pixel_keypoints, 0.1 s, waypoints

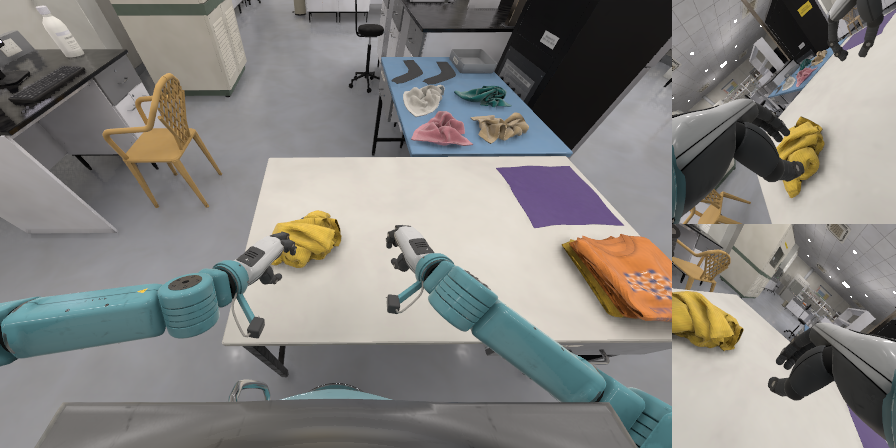R 132 67 566, -11 31 94, -10 -95 30, 24, tips 16 29 124, 21 66 125, 4 70 125. L -116 87 551, 18 33 93, -38 89 -24, 46, tips 15 -16 124, 21 -77 125, 4 -78 125. Base. Head 0 52. Camera 1447, 0 -62 -79

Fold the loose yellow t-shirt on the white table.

R565503537549542528546511531t499495502i500502501m500499501 L413525528430571516448530519t500500500i500500500m500500500 B500501500 E500500
